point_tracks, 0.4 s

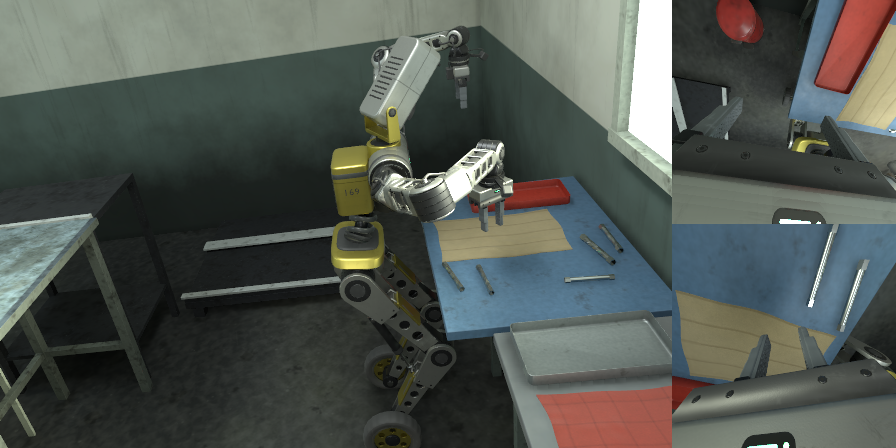R 423 -1 1563, 15 87 47, -88 33 -34, 40. L 427 -423 1961, 15 88 46, -5 47 -88, 110. Base. Camera 897, -15 -88 -46
0: (489.7, 182.6, 1.508)
1: (499.6, 218.9, 1.574)
2: (482.2, 226.3, 1.553)
10: (458.5, 63.2, 1.906)
11: (463.0, 104.1, 1.904)
12: (457.7, 93.5, 2.018)
base: (0.000, 0.000, 0.000)

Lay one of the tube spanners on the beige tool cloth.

0: (483.3, 214.8, 1.461)
1: (495.8, 253.1, 1.517)
2: (473.7, 257.2, 1.515)
10: (458.5, 63.3, 1.906)
11: (463.0, 104.1, 1.904)
12: (457.7, 93.5, 2.018)
